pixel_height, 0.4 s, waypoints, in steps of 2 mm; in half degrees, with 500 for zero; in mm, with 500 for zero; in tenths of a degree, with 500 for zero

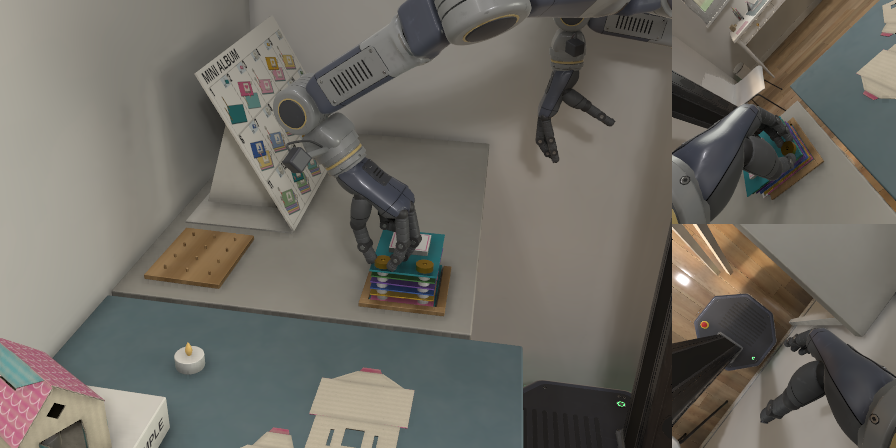R 463 523 1350, 62 76 -18, -76 64 9, 96, tips 15 -12 123, 21 106 124, 4 106 125, -13 107 122, -28 104 102. L 65 531 918, 2 100 -1, -94 2 35, 16, tips 15 -31 124, 24 -62 125, 5 -61 125, -9 -40 63, -21 -39 56. Base. Camera 1401, 0 46 89, 100 0 0

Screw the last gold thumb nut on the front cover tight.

R580138439500500501500 L381255436500534501486t501491498i499505498m500504499r500500497l501499498 B500500500
